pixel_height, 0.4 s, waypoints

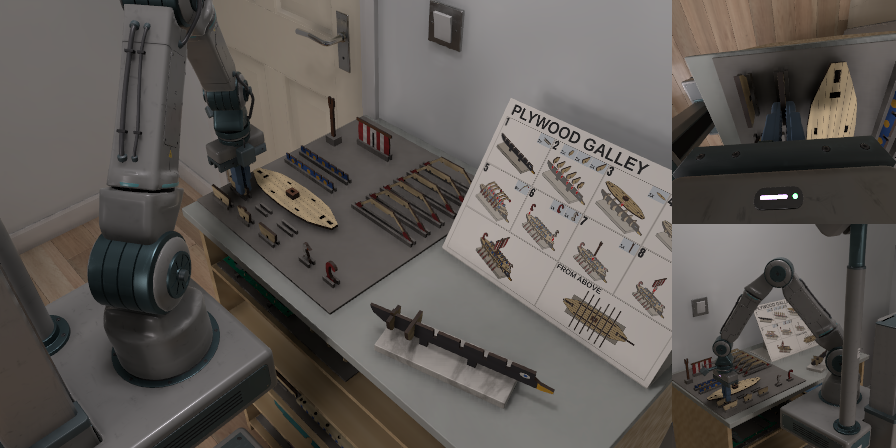R -235 805 1082, 0 100 0, 76 0 65, 5. Base. Camera 840, -3 65 76, 100 5 0

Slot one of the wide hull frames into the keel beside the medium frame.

R242176062500501500495 B500500500
